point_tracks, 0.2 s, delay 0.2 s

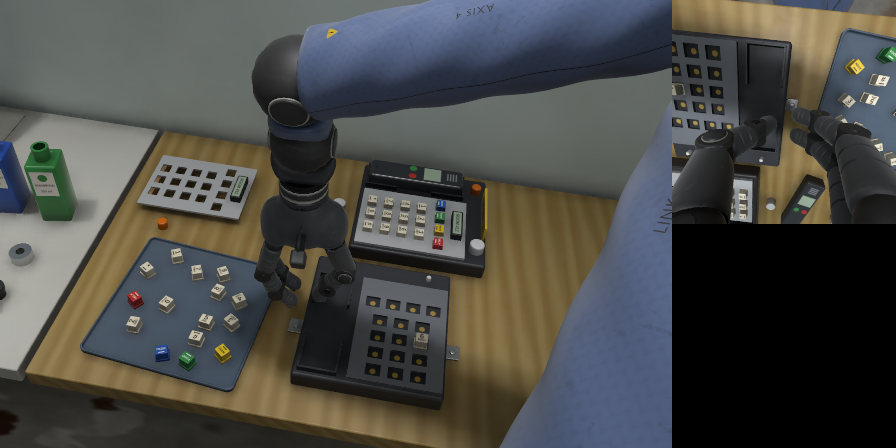R -43 91 925, -2 71 70, -99 -10 8, 17, tips 0 -21 177, 15 19 178, -15 19 178. Base. Camera 806, 6 -70 -71
0: (303.6, 227.3, 0.841)
1: (317.7, 289.0, 0.924)
2: (291.7, 286.0, 0.927)
3: (0.000, -0.021, 0.177)
4: (0.015, 0.019, 0.178)
5: (-0.015, 0.019, 0.178)
base: (0.000, 0.000, 0.000)

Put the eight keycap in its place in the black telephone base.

0: (229.0, 210.3, 0.865)
1: (246.8, 266.7, 0.956)
2: (221.8, 273.2, 0.944)
3: (0.000, -0.020, 0.177)
